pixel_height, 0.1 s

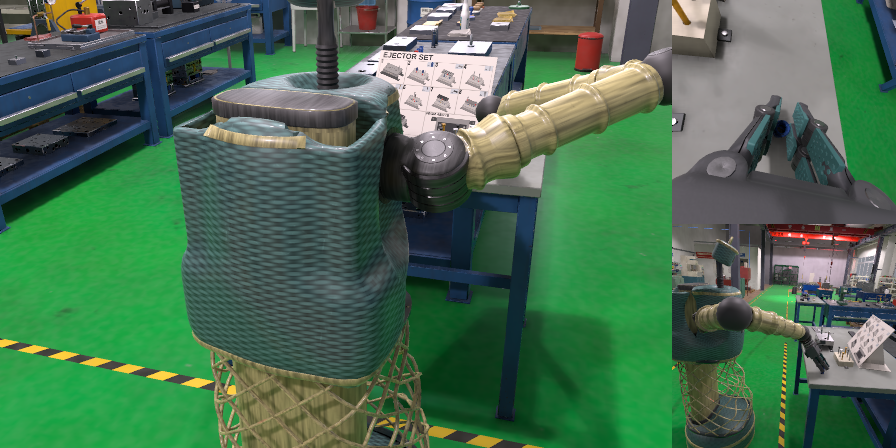R 481 662 1825, 35 78 52, 84 0 -55, 18. Base. Camera 706, -1 42 91, 100 3 0

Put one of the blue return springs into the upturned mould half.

R505157051500500500491
